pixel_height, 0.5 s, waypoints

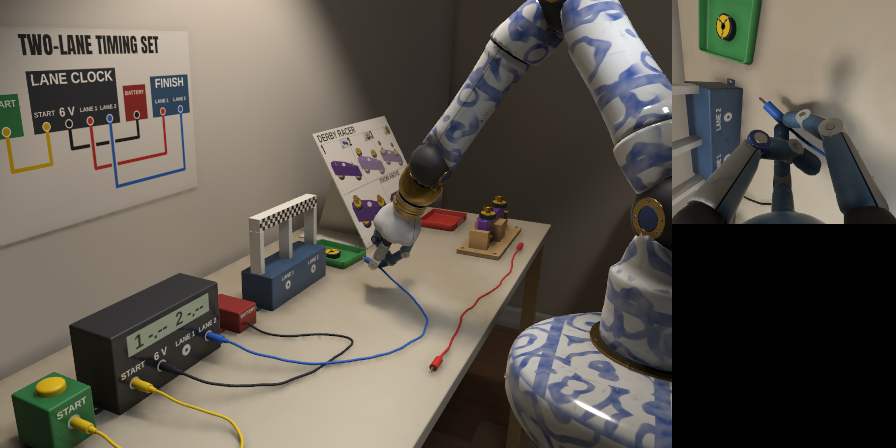R 84 413 1064, -31 86 40, 54 51 -67, 14, tips 0 29 102, 9 2 144, -8 1 145. Base. Camera 475, 0 30 95, 100 -1 0

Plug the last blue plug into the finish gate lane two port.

R346273046499455500486t500500499i491500496m509499495 B500500500
